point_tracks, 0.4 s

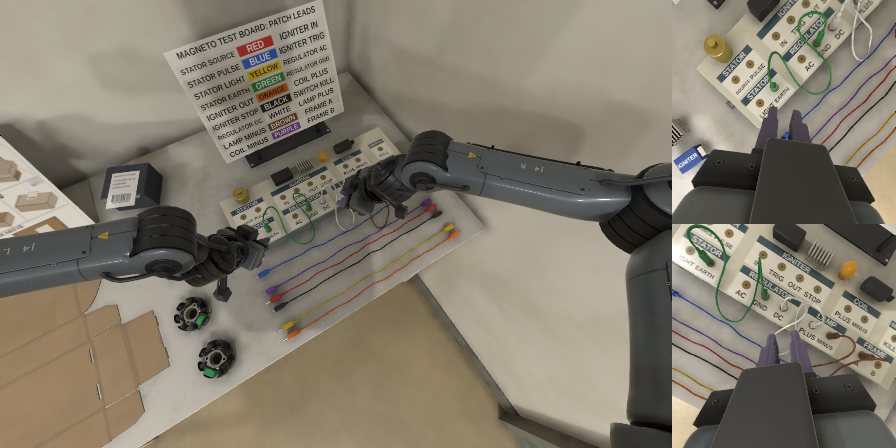R 22 -64 690, -42 8 90, 33 -92 23, 20. L -183 40 644, 12 -9 99, 90 43 -7, 20. Base. Head -3 66. Camera 736, 0 -40 -92
0: (368.9, 188.5, 0.581)
1: (341.2, 204.8, 0.685)
2: (346.2, 190.7, 0.694)
10: (233.4, 249.3, 0.525)
11: (265.6, 243.5, 0.643)
12: (250.8, 236.2, 0.645)
base: (0.000, 0.000, 0.000)
head: (-0.052, 1.159)

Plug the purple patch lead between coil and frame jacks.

0: (387.8, 180.5, 0.578)
1: (367.6, 202.8, 0.689)
2: (369.2, 187.9, 0.697)
10: (244.0, 248.3, 0.516)
11: (269.2, 254.6, 0.633)
12: (255.5, 245.0, 0.636)
head: (-0.053, 1.159)
